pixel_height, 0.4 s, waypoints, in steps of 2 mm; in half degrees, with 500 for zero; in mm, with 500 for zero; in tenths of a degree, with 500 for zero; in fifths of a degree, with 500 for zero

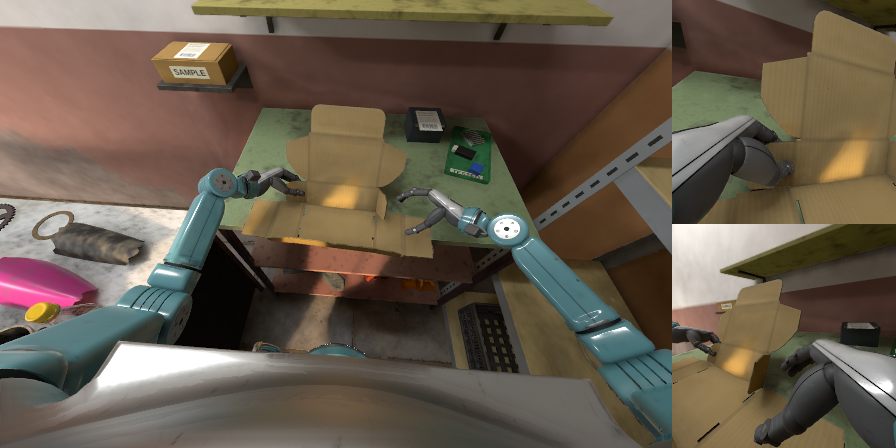R 186 488 346, -76 64 6, -9 -20 98, 82, tips 13 -3 124, 22 94 126, 4 95 126. L -101 502 431, 78 61 -11, -5 -12 -99, 0, tips 15 -48 122, 21 -62 124, 5 -59 124. Base. Head 4 57. Camera 1339, 0 84 54, 100 0 0

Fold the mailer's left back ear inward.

R411217427493476477499t501501500i500500500m499500500 L301193417499500500500t502482491i499512496m500506497 B500500500 E499500
